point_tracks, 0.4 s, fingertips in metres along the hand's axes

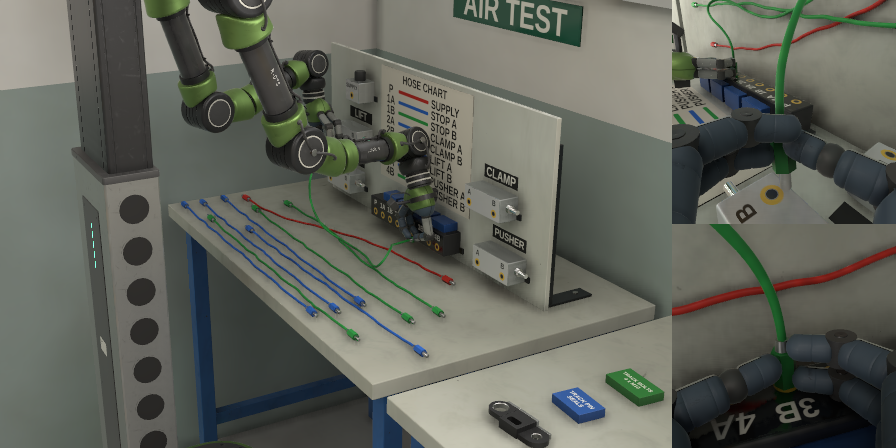R 187 37 2420, -9 83 55, -50 -51 70, 4, tips 0 -10 128, 12 10 131, -12 12 131. L -7 -199 2635, 36 85 -38, -28 49 83, 0, tips 0 8 129, 12 1 126, -12 -12 132. Base. Camera 1776, -1 -94 -35
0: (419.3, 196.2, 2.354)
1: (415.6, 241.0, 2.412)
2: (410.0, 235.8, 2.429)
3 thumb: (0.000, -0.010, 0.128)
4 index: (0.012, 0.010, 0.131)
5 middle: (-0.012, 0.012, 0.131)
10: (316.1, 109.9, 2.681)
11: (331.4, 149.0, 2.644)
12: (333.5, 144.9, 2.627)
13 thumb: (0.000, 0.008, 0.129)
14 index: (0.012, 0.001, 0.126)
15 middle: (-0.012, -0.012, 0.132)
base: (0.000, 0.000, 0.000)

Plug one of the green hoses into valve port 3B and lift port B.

0: (418.4, 197.1, 2.353)
1: (414.0, 241.5, 2.412)
2: (409.4, 237.1, 2.426)
3 thumb: (0.000, -0.001, 0.122)
4 index: (0.012, 0.001, 0.126)
5 middle: (-0.012, 0.001, 0.125)
10: (315.8, 109.7, 2.680)
11: (331.1, 148.8, 2.643)
12: (333.2, 144.7, 2.626)
13 thumb: (0.000, -0.003, 0.123)
14 index: (0.012, 0.006, 0.122)
15 middle: (-0.012, 0.012, 0.110)
